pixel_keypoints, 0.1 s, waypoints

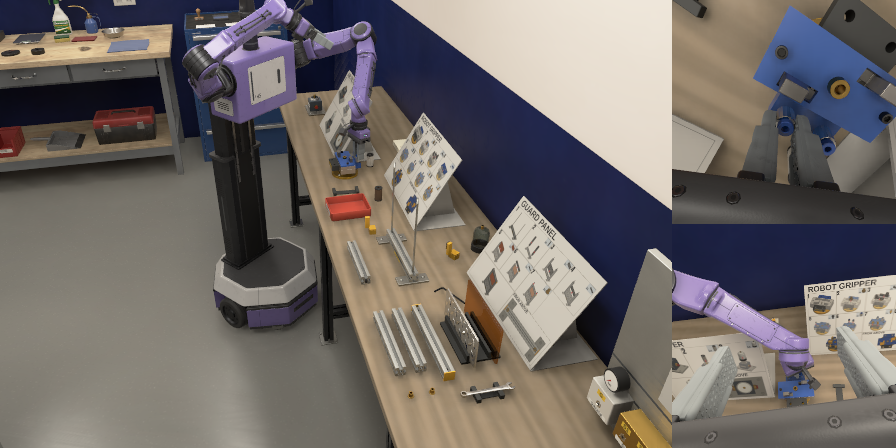R -39 -655 2077, 80 35 50, 28 52 -81, 94. L 92 -279 2365, 2 84 54, -53 -45 72, 16. Base. Camera 1138, -2 -84 -54

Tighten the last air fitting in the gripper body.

R461200500484220500492233500 L522357498522396496522399500 B500500500
